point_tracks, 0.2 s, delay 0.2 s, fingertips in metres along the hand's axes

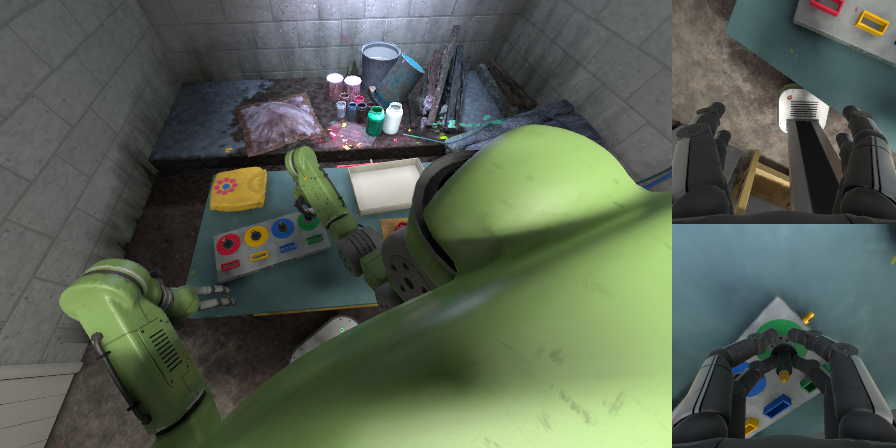R -97 -52 860, 1 49 87, 91 36 -21, 10, tips 19 -14 145, 18 12 145, -18 15 146, -18 -15 146. L -332 222 548, 0 49 87, 80 -52 30, 126, tips 18 74 147, 18 -74 147, -18 -74 147, -18 74 147. Base. Head -37 60. Camera 801, 0 -49 -87
0: (306.1, 190.1, 0.755)
1: (306.4, 208.1, 0.863)
2: (313.3, 210.8, 0.856)
3 thumb: (0.019, -0.014, 0.145)
4 index: (0.018, 0.012, 0.145)
5 middle: (-0.018, 0.015, 0.146)
6 ring: (-0.018, -0.015, 0.146)
10: (167.7, 305.5, 0.444)
11: (227.6, 295.4, 0.570)
12: (169.1, 333.9, 0.527)
13 thumb: (0.018, 0.074, 0.147)
14 index: (0.018, -0.074, 0.147)
15 middle: (-0.018, -0.074, 0.147)
16 ring: (-0.018, 0.074, 0.147)
base: (0.000, 0.000, 0.000)
head: (-0.646, 1.056)

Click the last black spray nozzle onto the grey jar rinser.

0: (304.5, 190.7, 0.756)
1: (305.8, 209.1, 0.863)
2: (310.5, 210.9, 0.859)
3 thumb: (0.019, 0.005, 0.135)
4 index: (0.018, -0.013, 0.130)
5 middle: (-0.018, -0.016, 0.129)
6 ring: (-0.018, 0.016, 0.129)
10: (167.8, 305.5, 0.444)
11: (227.7, 295.4, 0.570)
12: (169.2, 333.9, 0.526)
